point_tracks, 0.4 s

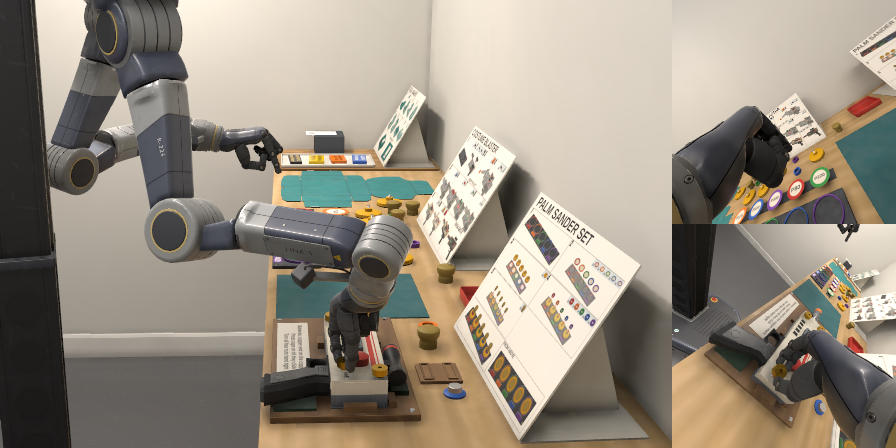R 16 202 1273, -1 96 27, -25 -27 93, 15, tips 14 32 124, 24 64 125, 6 61 124, -10 43 56, -22 41 51. L -132 -122 1880, 63 73 24, -77 62 14, 0, tips 21 -44 80, 17 -48 124, 6 -44 74, -10 -40 66, -22 -39 59. Base. Camera 614, 1 -96 -27
0: (346.9, 282.3, 1.240)
1: (349.2, 363.0, 1.257)
2: (342.9, 353.2, 1.289)
3: (0.014, 0.032, 0.124)
4: (0.024, 0.064, 0.125)
5: (0.006, 0.061, 0.124)
6: (-0.010, 0.043, 0.056)
7: (-0.022, 0.041, 0.051)
10: (239.4, 126.6, 1.851)
11: (271.9, 170.8, 1.882)
12: (278.8, 165.1, 1.879)
13: (0.021, -0.044, 0.080)
14: (0.017, -0.048, 0.124)
15: (0.006, -0.044, 0.074)
16: (-0.010, -0.040, 0.066)
17: (-0.022, -0.039, 0.059)
base: (0.000, 0.000, 0.000)

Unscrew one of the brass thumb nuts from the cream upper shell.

0: (347.3, 278.4, 1.238)
1: (348.1, 357.2, 1.261)
2: (344.5, 351.5, 1.281)
3: (0.017, 0.042, 0.121)
4: (0.023, 0.057, 0.123)
5: (0.006, 0.058, 0.123)
7: (-0.021, 0.041, 0.051)
10: (239.2, 126.5, 1.851)
11: (271.8, 170.7, 1.882)
12: (278.7, 165.0, 1.879)
13: (0.021, -0.044, 0.081)
14: (0.017, -0.048, 0.125)
15: (0.006, -0.044, 0.075)
17: (-0.022, -0.039, 0.060)
